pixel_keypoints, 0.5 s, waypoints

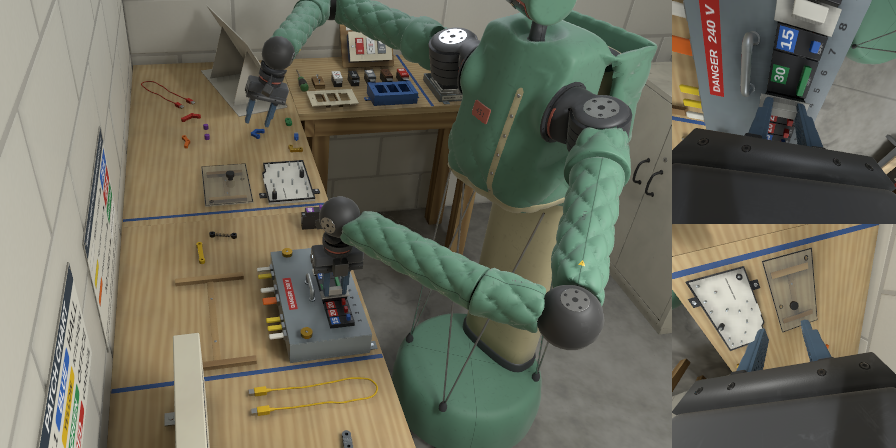R -223 -295 1878, -33 78 54, -92 -14 -36, 47. L -3 151 1534, -5 80 60, 98 -9 20, 31. Base. Camera 1137, 5 -80 -60

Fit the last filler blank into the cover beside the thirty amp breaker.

R433288500 L501543505506600504489603506
